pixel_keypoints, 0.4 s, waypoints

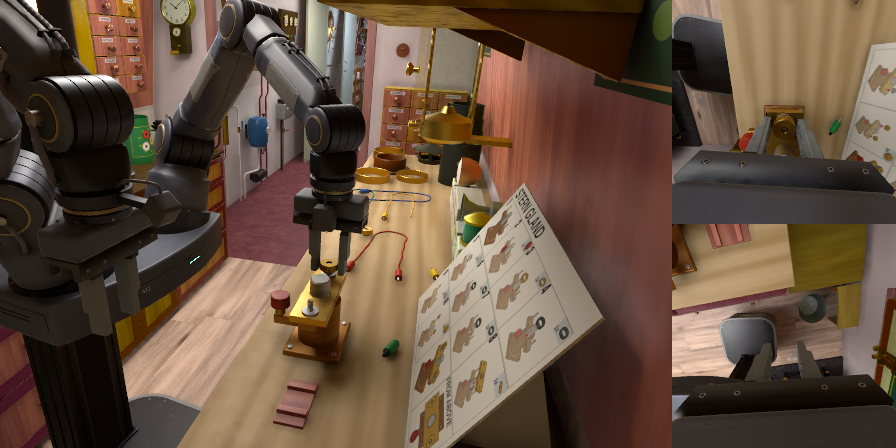R -250 101 507, -5 92 38, -30 35 -89, 33. L -12 67 736, -5 93 38, 96 15 -25, 35. Base. Camera 453, 4 -92 -38

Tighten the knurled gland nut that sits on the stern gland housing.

R264485500297613500263650500 L495456499505561506479557493 B500500500
